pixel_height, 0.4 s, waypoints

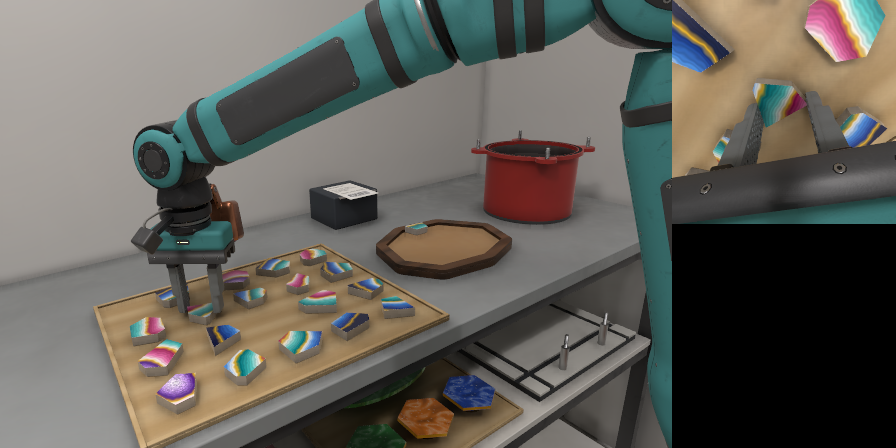R -215 333 618, 0 100 0, -100 0 9, 42. Camera 359, -1 33 94, 100 4 0

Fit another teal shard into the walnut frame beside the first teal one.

R202288047500500500490
